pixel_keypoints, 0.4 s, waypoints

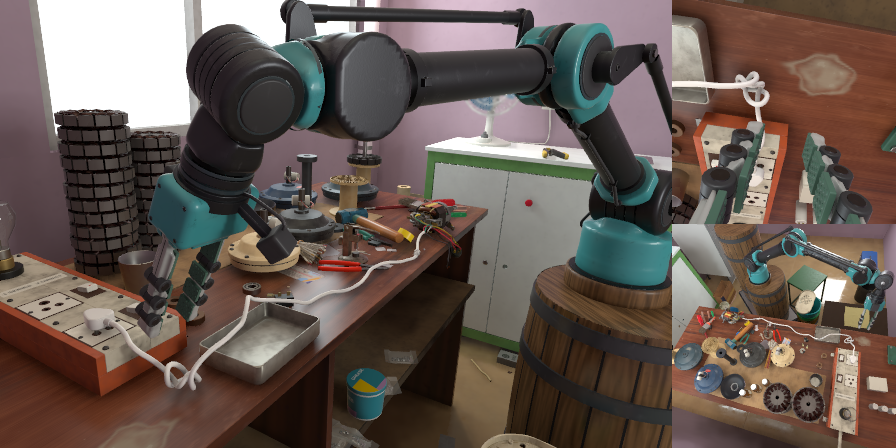R -173 90 499, -39 79 47, -55 21 -81, 35. Camera 1152, 4 -95 -30

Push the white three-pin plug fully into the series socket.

R368464568333577536307598547
